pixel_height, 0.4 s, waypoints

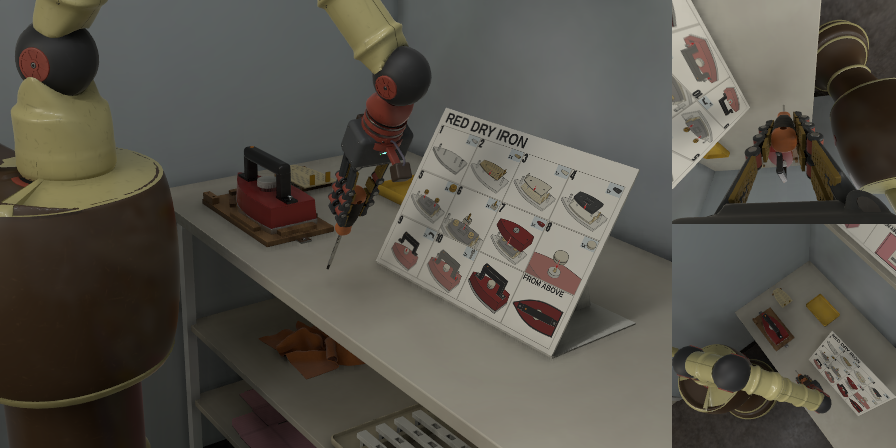R 30 541 1441, -23 87 44, -88 0 -47, 30. Base. Camera 701, 0 37 93, 100 -1 0

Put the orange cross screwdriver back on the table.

R351212149499500500491 B501500500
